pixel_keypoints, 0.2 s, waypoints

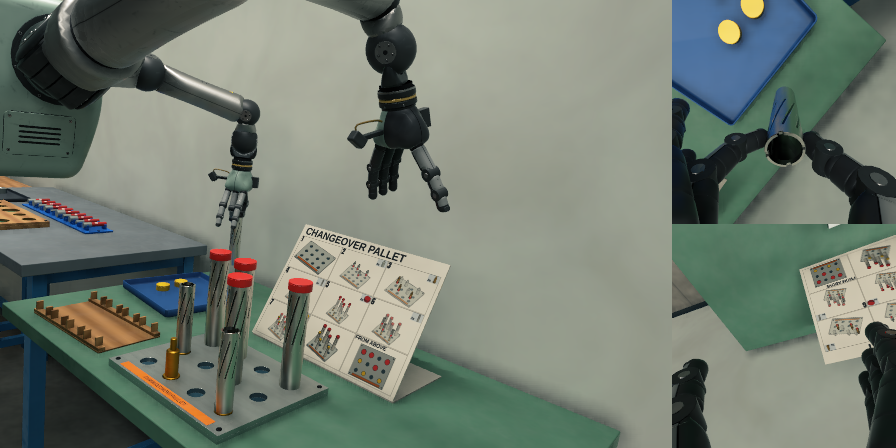R 123 -50 916, 17 91 37, -56 -22 80, 126, tips 0 -75 145, 23 74 147, 0 74 147, -23 74 147. L -292 -15 1624, -13 97 20, 19 -17 97, 24, tips 0 23 144, 23 -82 143, 0 -19 146, -23 -83 142. Base. Camera 524, 12 -98 -18

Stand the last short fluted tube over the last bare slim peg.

R563348500i500500500m500500500 L405430499402489494399492503t500471486i500503501m500541476r500505502 B500500500
